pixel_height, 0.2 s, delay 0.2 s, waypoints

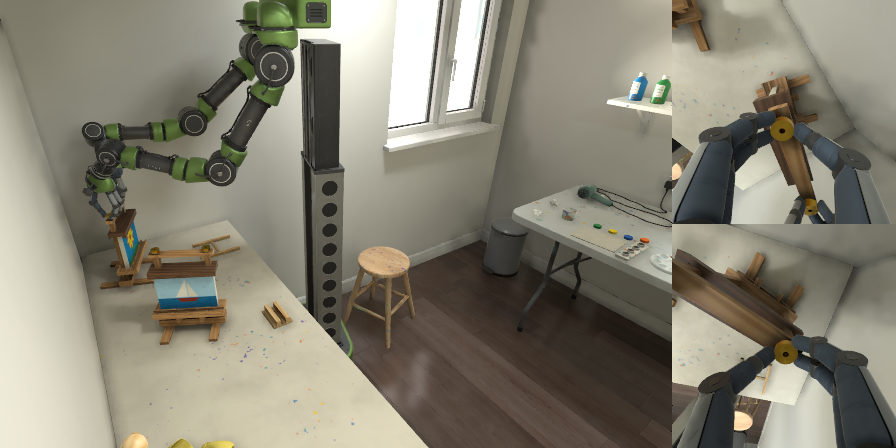R -811 653 1421, 0 100 0, -80 0 60, 18, tips 0 -18 146, 12 17 147, -12 17 147. L -781 654 1278, -1 100 0, -99 -1 16, 19, tips 0 18 145, 12 -17 146, -12 -17 147. Base. Camera 955, 1 47 88, 100 -1 0

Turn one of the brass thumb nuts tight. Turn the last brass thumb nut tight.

R117195303500587500483t500511495i500492497m500491497 L108212302499588500483t500493497i500506499m500505498 B500500500
